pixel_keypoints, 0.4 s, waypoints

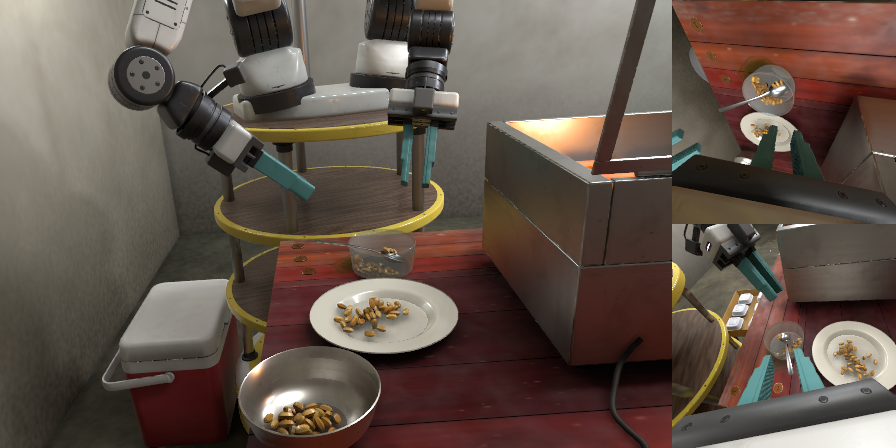R -54 -56 812, 74 49 46, 34 31 -89, 32. L 127 -74 874, -13 97 -21, 99 10 -13, 22. Camera 392, -6 -93 -35

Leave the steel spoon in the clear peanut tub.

R392362491454424492464436492 L586315498592420499566416499
